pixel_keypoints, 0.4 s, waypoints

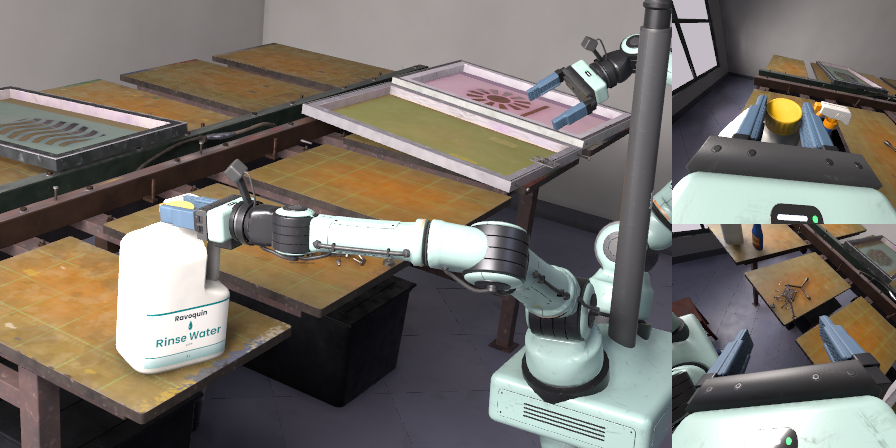R 440 -244 2093, -86 51 2, -38 -66 65, 94. L -252 -23 1604, -85 -15 50, 53 -27 80, 47. Camera 868, 8 -92 -37

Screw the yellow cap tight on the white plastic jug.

R758282501723350501695302501 L408485498361461497337474502
